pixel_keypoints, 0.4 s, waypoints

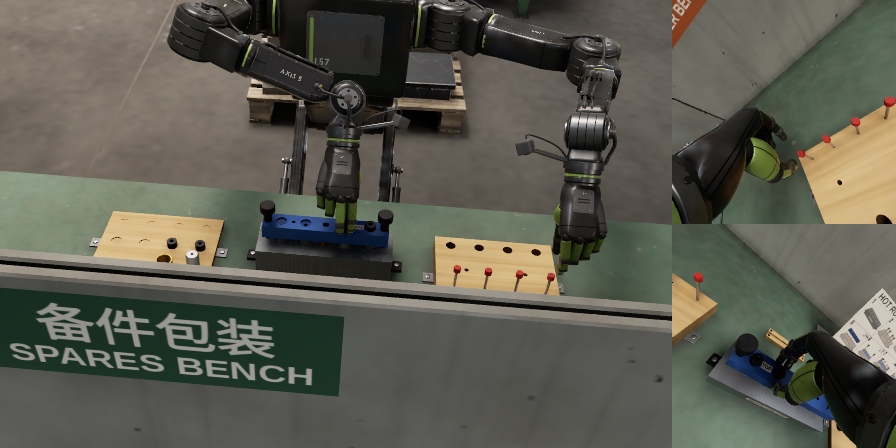R 19 -8 1412, -3 74 67, -8 67 -74, 27, tips 15 26 125, 24 68 125, 6 68 125, -10 41 61, -21 40 55. L 391 59 1321, -4 74 67, 8 -67 74, 20, tips 15 -22 125, 15 -72 125, 6 -43 75, -10 -40 66, -22 -39 60. Base. Camera 1869, 4 -73 -68

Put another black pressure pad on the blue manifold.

R512415499510477500508505497t500500500i500500500m500500500r500500505l500500504 L738472500719535501722563499t500500500i499499500m500500500r500500499l501500500
